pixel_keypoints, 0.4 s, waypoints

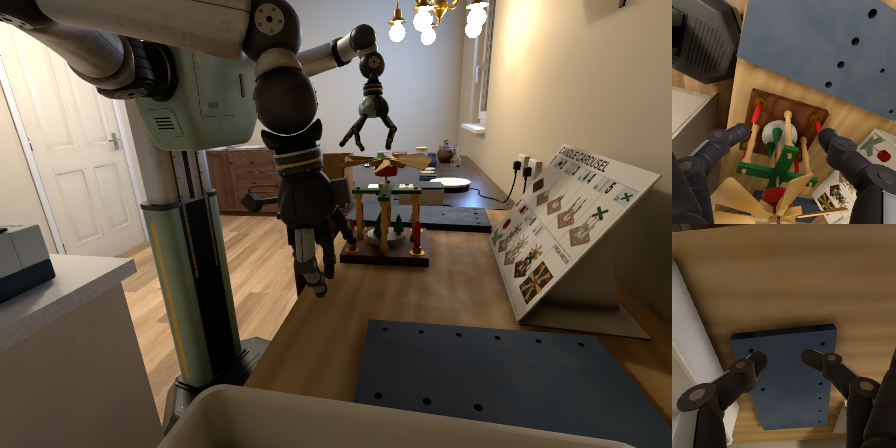R -17 72 473, 19 94 29, 23 -32 92, 30, tips 0 -25 145, 23 101 131, 0 23 147, -23 103 129. L 122 -245 1052, 6 98 18, 100 -6 0, 63, tips 0 41 145, 23 -103 129, 0 -40 147, -23 -103 129. Base. Camera 371, -5 -95 -32

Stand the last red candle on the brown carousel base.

done
